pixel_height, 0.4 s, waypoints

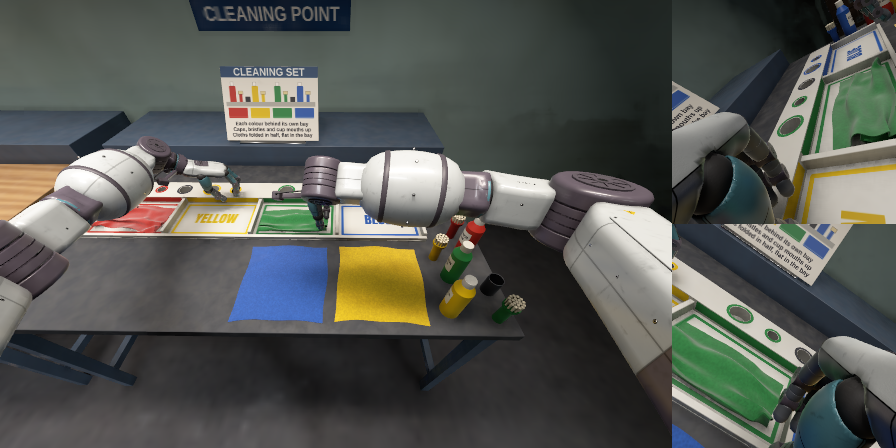R -46 508 516, 0 100 1, 1 -1 100, 21, tips 21 37 153, 30 78 154, 6 78 154. L -398 562 700, 17 98 10, -85 20 -48, 24, tips 21 -36 153, 30 -80 155, 6 -80 155. Base. Head 0 46. Camera 633, 0 72 70, 100 0 0

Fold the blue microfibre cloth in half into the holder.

R319224122500500500503t500499500i500502500m500503500 L229201084496475504503t500502500i500498500m500498500 E500500
